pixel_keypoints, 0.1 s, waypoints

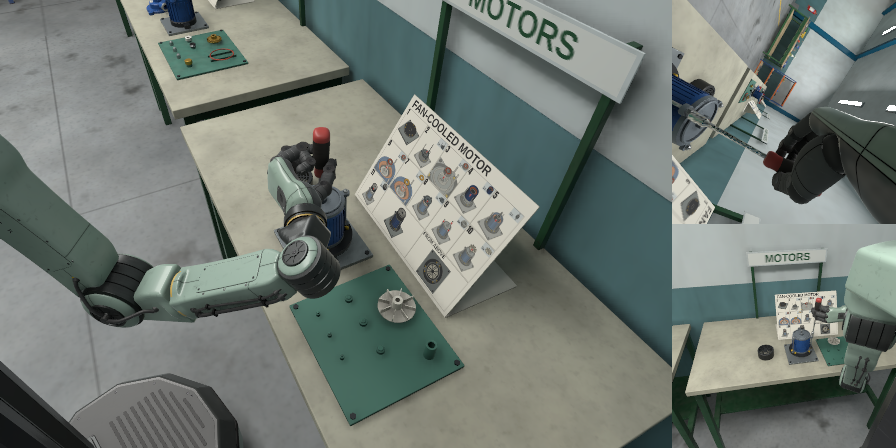R -28 -113 842, 51 -57 64, -85 -45 27, 18, tips 17 38 148, 29 73 149, 6 77 150, -13 52 68. Base. Camera 835, 0 -69 -72

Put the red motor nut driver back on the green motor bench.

R440450509488409508479400505t506535486i498482494m500480490r500500500 B500500500
